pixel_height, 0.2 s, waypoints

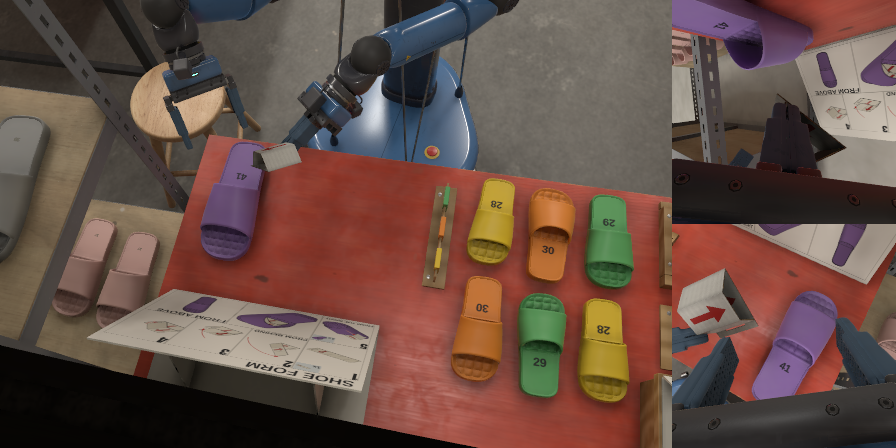R -282 872 542, 22 76 -62, -90 -9 -43, 94. L -158 950 552, -71 40 -58, 53 -23 -81, 0. Base. Camera 1097, -7 92 38, 100 7 0

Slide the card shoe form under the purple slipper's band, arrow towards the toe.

R214130225500500500500 L270135137533476512499 B500501500
